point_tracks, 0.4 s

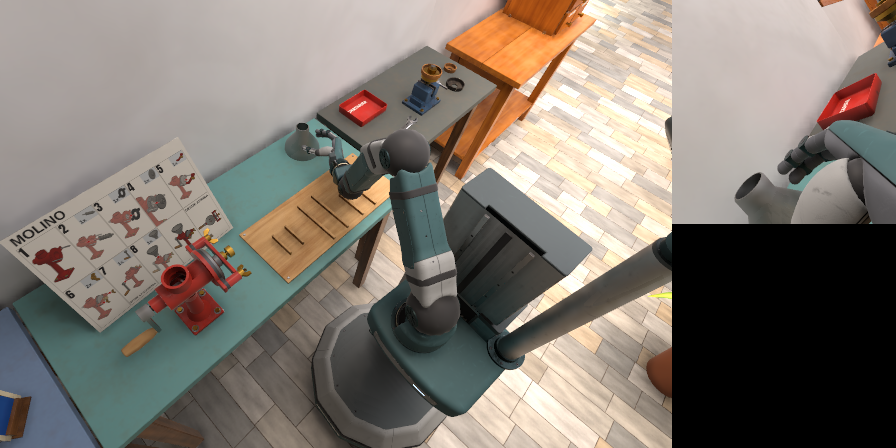R -76 -272 1206, -86 -36 36, 51 -70 51, 68, tips 15 5 124, 21 88 126, 4 88 125. Base. Camera 944, 9 -55 -83
0: (343.5, 150.3, 1.163)
1: (304.2, 147.5, 1.183)
2: (318.7, 131.9, 1.228)
3: (0.015, 0.005, 0.124)
4: (0.021, 0.088, 0.126)
5: (0.004, 0.088, 0.125)
base: (0.000, 0.000, 0.000)

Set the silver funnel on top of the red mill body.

0: (339.9, 144.6, 1.188)
1: (301.5, 141.7, 1.209)
2: (316.0, 126.7, 1.254)
5: (0.004, 0.089, 0.125)
